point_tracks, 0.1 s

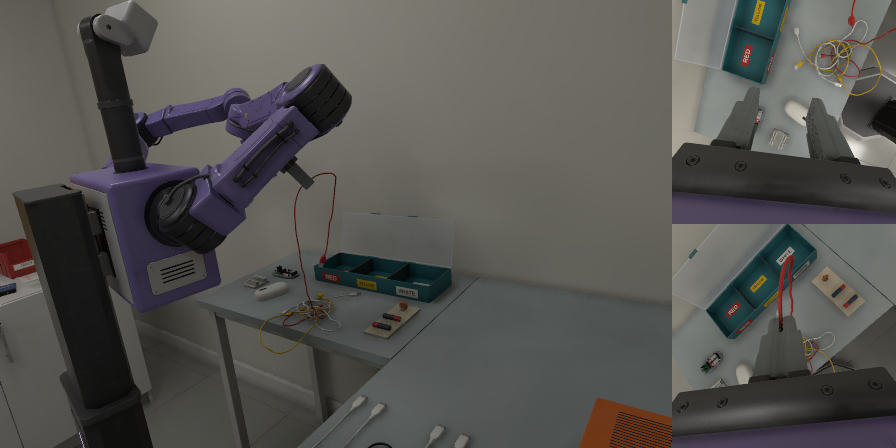R -73 -104 1148, 64 61 48, 33 34 -88, 2. L -169 -154 1328, 49 84 22, -46 46 -76, 50. Base. Camera 573, -12 -96 -26
0: (271.5, 147.7, 1.091)
1: (304.2, 179.7, 1.158)
2: (306.7, 182.1, 1.138)
10: (253.8, 132.1, 1.301)
11: (269.3, 173.8, 1.301)
12: (282.7, 164.7, 1.354)
base: (0.000, 0.000, 0.000)

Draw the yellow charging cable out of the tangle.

0: (283.2, 145.3, 1.066)
1: (315.1, 183.1, 1.118)
2: (315.1, 185.9, 1.100)
10: (257.3, 154.5, 1.277)
11: (274.2, 196.6, 1.277)
12: (284.1, 187.7, 1.337)
